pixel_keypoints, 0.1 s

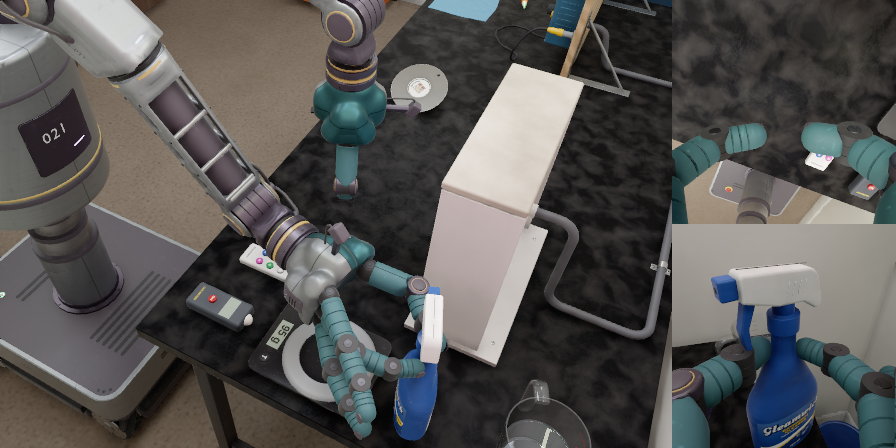R 118 180 846, 73 60 -32, -67 55 -51, 24, tips 0 -28 231, 37 135 229, 0 24 234, -37 127 231. L 21 -92 1158, -1 64 77, -6 76 -64, 34, tips 0 33 208, 37 -162 208, 0 -30 211, -37 -164 207. Camera 973, 2 -67 -74

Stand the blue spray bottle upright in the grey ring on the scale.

R501582510567650505555670514t500526489i500507495m500461482r500498501 L512358500509443500510414500t500501500i500498498m500499500r500500500
